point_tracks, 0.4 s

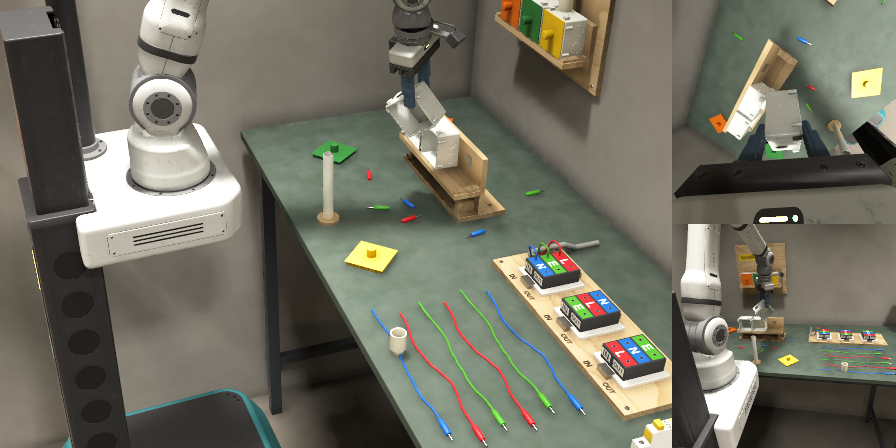R 151 -246 1797, 9 73 68, -51 62 -60, 48. Base. Camera 1015, 0 -84 -54
0: (413.2, 36.6, 1.716)
1: (423.9, 82.0, 1.818)
2: (407.3, 101.6, 1.777)
base: (0.000, 0.000, 0.000)

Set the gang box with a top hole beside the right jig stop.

0: (414.2, 57.7, 1.691)
1: (427.2, 99.7, 1.794)
2: (396.1, 109.3, 1.782)
